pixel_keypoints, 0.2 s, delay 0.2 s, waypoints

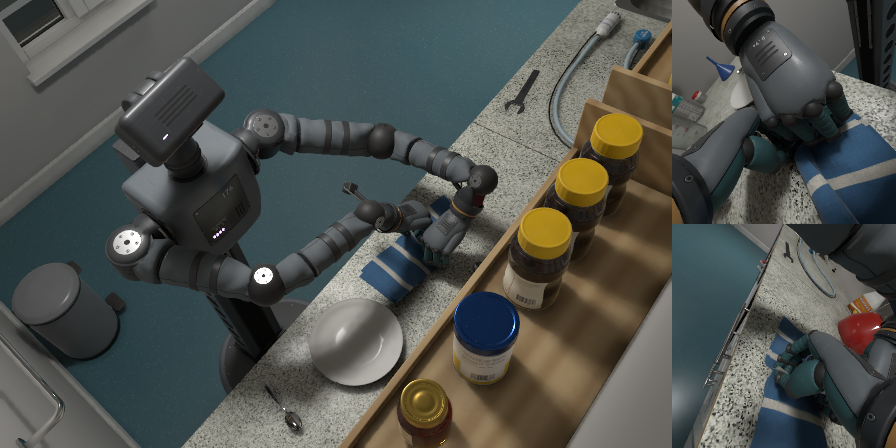R 176 18 1414, 17 54 82, 80 -57 21, 0, tips 18 40 122, 24 54 125, 5 54 125, -13 50 122, -28 51 109. L 229 69 1371, 11 58 81, 81 -53 27, 0, tips 13 -40 123, 20 -53 125, 4 -56 126, -12 -49 122, -28 -50 109. Camera 2136, -14 -56 -82

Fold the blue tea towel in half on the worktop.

R570454481569503482576496483t502531484i496481491m500490495r501498500l500499500 L600486480602530482596537482t507468483i500521490m501513494r500500500l500501500
